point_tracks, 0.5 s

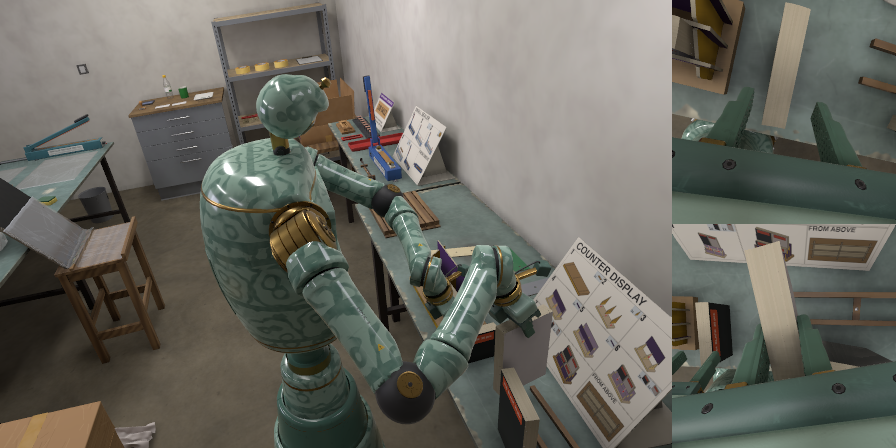R 392 215 973, 50 65 56, 39 41 -82, 26. L 315 259 1174, 51 71 48, 22 44 -87, 56. Base. Camera 933, -13 -87 -48
0: (504.4, 292.5, 0.905)
1: (513.5, 318.6, 0.992)
2: (529.5, 331.6, 0.954)
10: (440.1, 294.8, 1.116)
11: (466.0, 334.5, 1.141)
12: (452.4, 315.5, 1.208)
base: (0.000, 0.000, 0.000)

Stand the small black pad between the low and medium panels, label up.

0: (504.2, 292.1, 0.904)
1: (517.8, 321.8, 0.980)
2: (524.7, 327.4, 0.964)
10: (448.3, 299.1, 1.132)
11: (474.0, 337.7, 1.158)
12: (460.1, 318.7, 1.224)
